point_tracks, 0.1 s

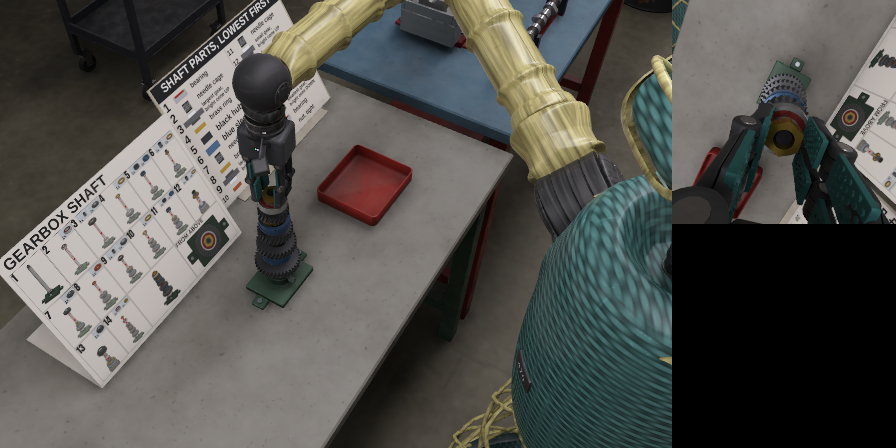R -111 -62 1285, -1 64 77, -94 -28 22, 29. Base. Camera 1223, 0 -64 -77
0: (265.7, 136.3, 1.192)
1: (283.4, 190.9, 1.279)
2: (257.2, 183.3, 1.290)
base: (0.000, 0.000, 0.000)

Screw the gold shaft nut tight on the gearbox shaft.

0: (265.7, 136.0, 1.193)
1: (277.4, 192.3, 1.277)
2: (264.1, 181.7, 1.293)
